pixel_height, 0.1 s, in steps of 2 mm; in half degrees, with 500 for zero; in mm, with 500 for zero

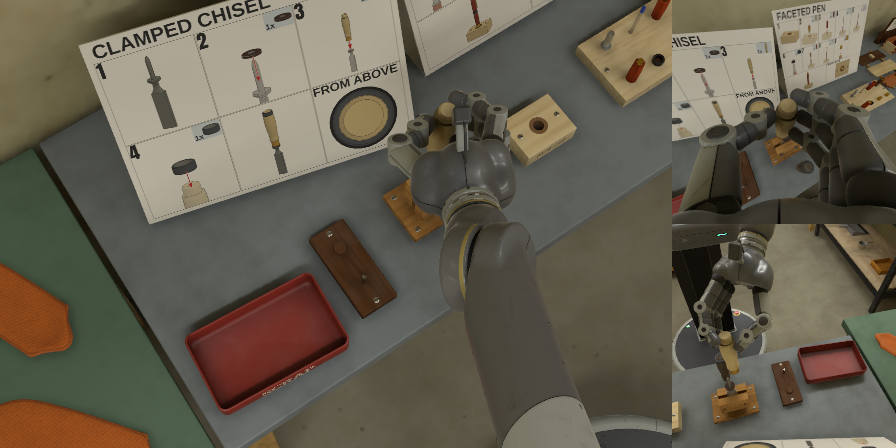R 119 1021 523, -7 55 83, 100 0 8, 24, tips 0 -22 174, 30 16 176, 0 26 178, -30 18 177. Camera 2106, -1 93 36, 100 1 0

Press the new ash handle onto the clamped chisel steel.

R450119540500501500486t500519492i500493497m500482494r500491497
